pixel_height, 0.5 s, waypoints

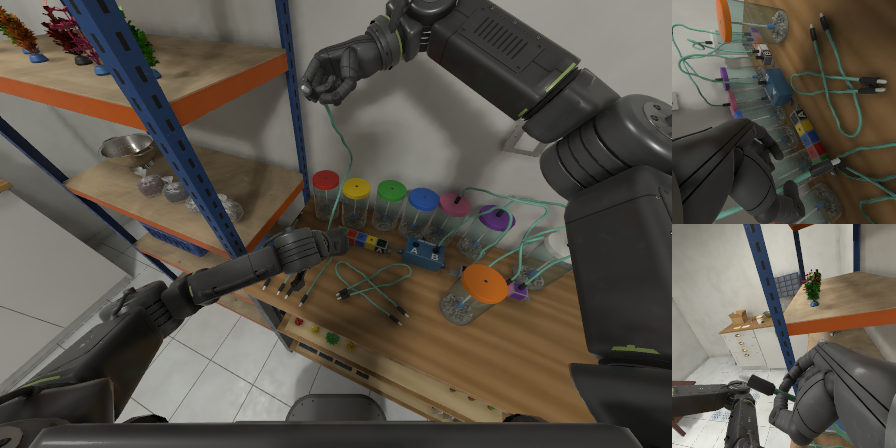R -28 132 350, -40 58 -71, -87 0 49, 0, tips 15 31 90, 16 45 92, 6 38 53, -9 36 47, -18 35 43. L -18 478 351, -25 67 70, -97 -22 -13, 16, tips 14 -20 91, 14 -59 91, 5 -37 62, -9 -33 56, -18 -33 50. Base. Head 0 49. Camera 671, 0 75 66, 100 0 0

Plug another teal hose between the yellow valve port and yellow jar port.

R316103539t504527477i507473474m500500500r500500500l500500500 L324241165498500502492t501496500i501508500m500500500r500500500l500501500 B500500500 E501500
